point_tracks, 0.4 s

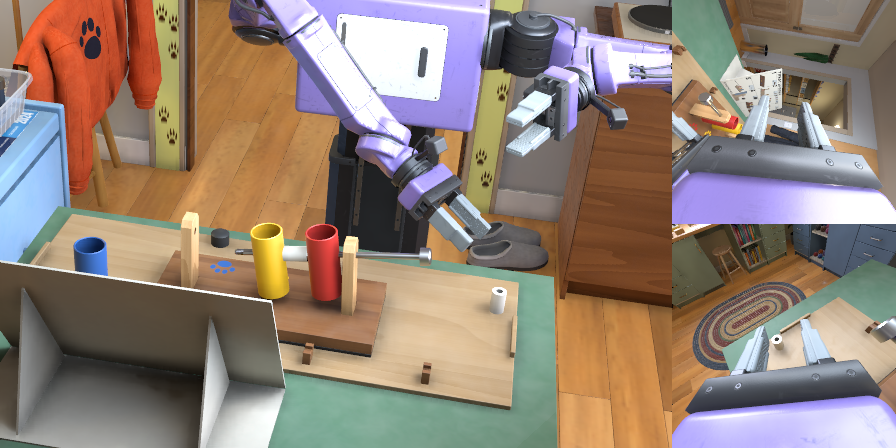R 215 17 1765, 67 72 -20, -60 36 -71, 46. L 264 -131 1606, -66 51 -55, -9 -78 -62, 42. Base. Camera 1066, 7 -85 -52
0: (419.1, 180.1, 1.790)
1: (481.2, 226.3, 1.789)
2: (459.8, 241.5, 1.742)
10: (563.0, 95.4, 1.672)
11: (517.9, 114.4, 1.587)
12: (517.4, 150.0, 1.625)
base: (0.000, 0.000, 0.000)

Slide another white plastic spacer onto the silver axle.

0: (434.0, 222.4, 1.845)
1: (497.2, 264.1, 1.834)
2: (475.1, 280.1, 1.789)
10: (562.6, 95.5, 1.672)
11: (517.4, 114.4, 1.587)
12: (516.9, 150.1, 1.625)
